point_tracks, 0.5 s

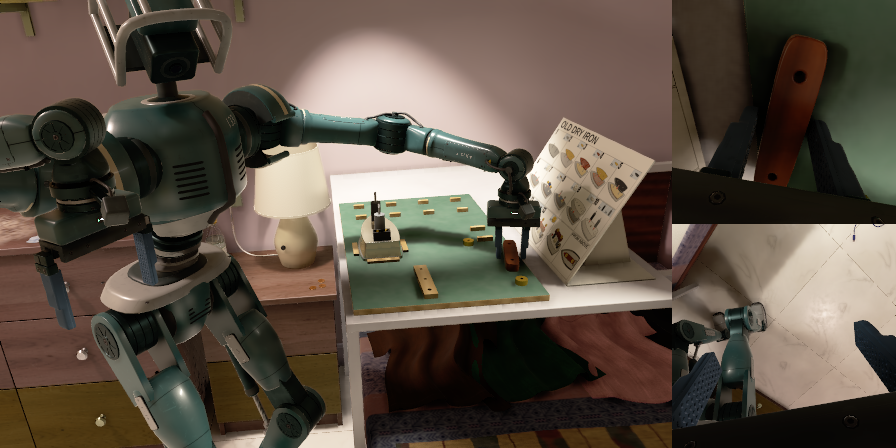R -281 88 702, 6 92 38, -55 35 -76, 110. L 400 66 1292, 6 93 37, -98 -2 21, 43. Base. Camera 603, -6 -92 -38
0: (87.1, 203.6, 0.657)
1: (151.1, 272.5, 0.751)
2: (61.0, 318.8, 0.653)
10: (512.7, 202.5, 1.248)
11: (495.7, 251.4, 1.299)
12: (524.2, 252.2, 1.286)
base: (0.000, 0.000, 0.000)

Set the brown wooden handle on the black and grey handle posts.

0: (87.1, 203.6, 0.657)
1: (151.0, 272.6, 0.751)
2: (60.9, 318.9, 0.652)
10: (512.6, 202.2, 1.247)
11: (500.6, 251.2, 1.296)
12: (519.1, 251.7, 1.288)
